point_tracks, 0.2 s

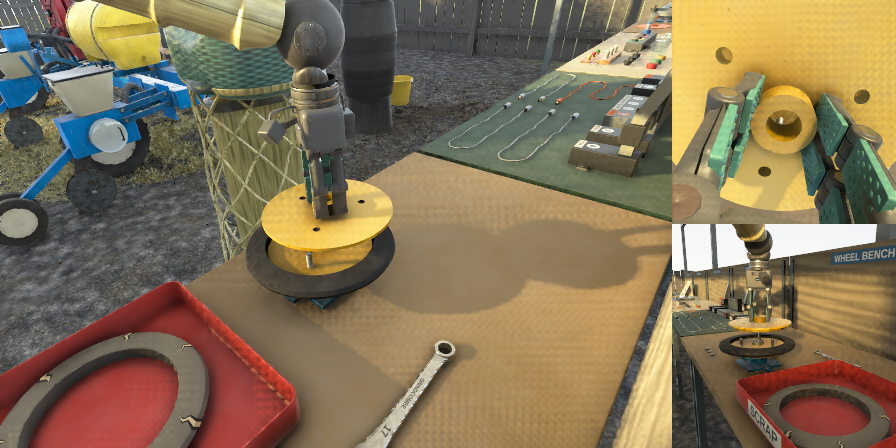R -16 -42 603, 7 83 55, -28 -51 81, 40. Base. Camera 462, -7 -83 -55
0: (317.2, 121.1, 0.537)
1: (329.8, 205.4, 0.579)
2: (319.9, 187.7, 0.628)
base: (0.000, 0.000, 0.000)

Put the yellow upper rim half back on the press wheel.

0: (307.3, 131.1, 0.549)
1: (319.3, 211.5, 0.594)
2: (311.8, 196.3, 0.636)
